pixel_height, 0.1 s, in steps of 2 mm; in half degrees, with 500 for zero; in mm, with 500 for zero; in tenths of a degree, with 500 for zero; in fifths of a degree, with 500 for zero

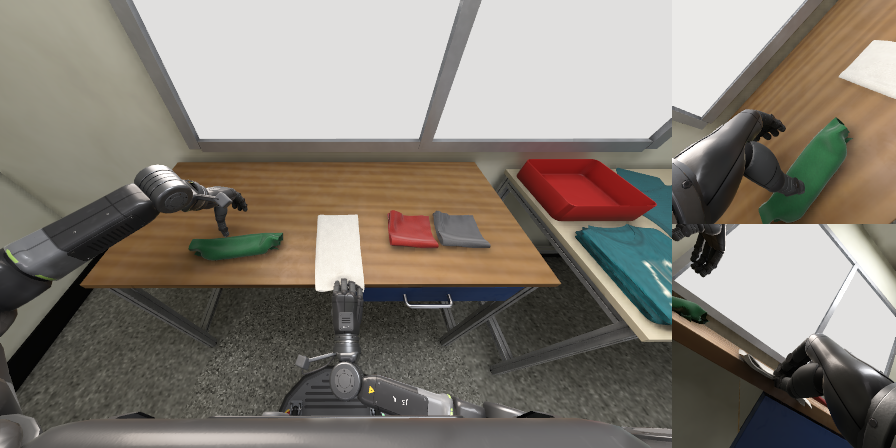R 12 592 285, 1 47 88, 0 -88 47, 0, tips 14 39 125, 22 50 125, 5 50 126, -13 47 122, -28 50 109. L -289 474 430, 0 100 0, -21 0 -98, 83, tips 15 2 125, 21 -96 126, 4 -95 125, -12 -96 122, -28 -97 106. Base. Head 0 49. Camera 1445, 0 75 66, 100 0 0

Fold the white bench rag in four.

R339284428498500501500t503525490i498488495m500492496r500500500l500500500 L234218485500500500501t500500500i500500500m500500500r500500500l500500500 B500500500
